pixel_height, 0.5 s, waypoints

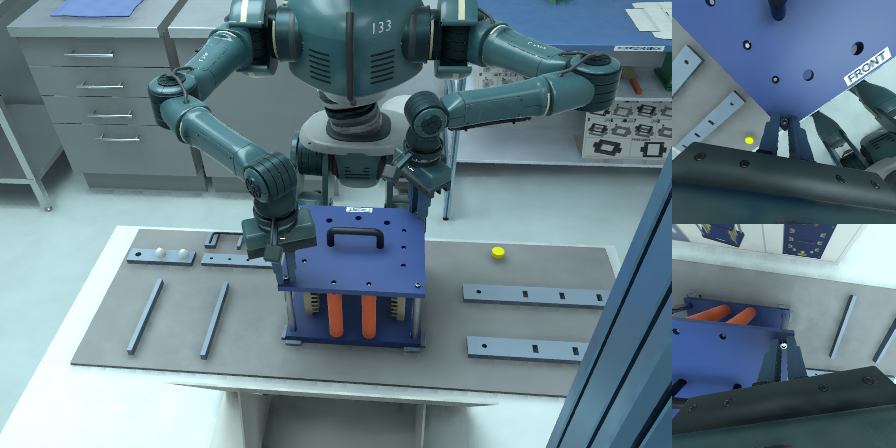R -115 725 679, 0 100 0, -97 0 -24, 10. L 129 726 839, 0 100 0, -53 0 85, 14. Base. Camera 901, -3 67 74, 100 4 0

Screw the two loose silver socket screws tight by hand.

R284273176500550500490 L417208176500449500503 B500500500
